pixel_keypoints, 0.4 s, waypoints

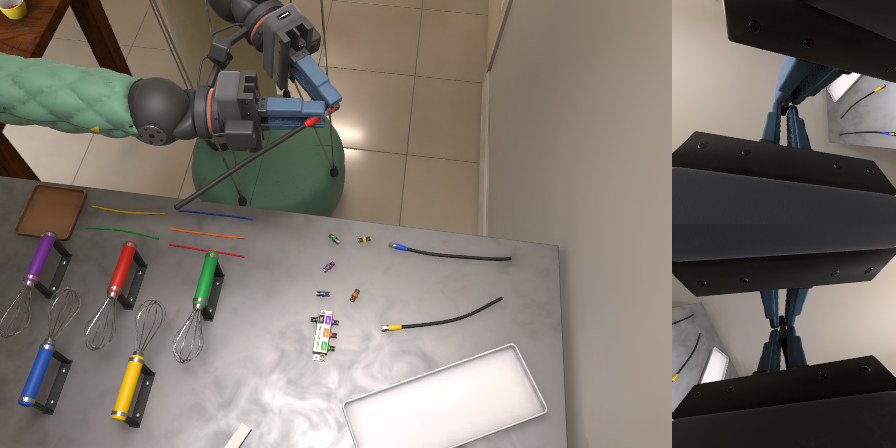R -26 -143 769, 100 2 -2, -1 -49 -87, 11. L -8 -163 777, 61 77 -19, -13 33 93, 10. Camera 1814, 0 -49 -87

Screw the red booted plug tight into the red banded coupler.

R387332501480351509478316492 L440219500493320494495309505
